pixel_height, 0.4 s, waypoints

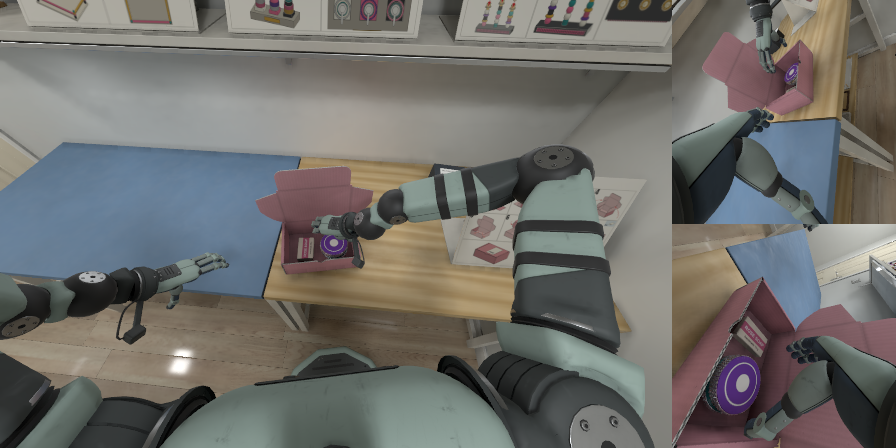R -9 564 352, 7 94 33, -95 -3 30, 81, tips 12 -16 100, 18 95 101, 3 95 102, -11 95 99. L -327 533 188, -1 100 8, -70 5 -72, 81, tips 13 31 89, 18 -110 90, 3 -108 92, -11 -110 88. Base. Head -6 55. Camera 675, 0 82 57, 100 0 0

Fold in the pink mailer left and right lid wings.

R331230131501509507500t501489493i500511492m500511492r500510492 L206274145498490484500t500500500i500500500m500498498r500499499 B500500500
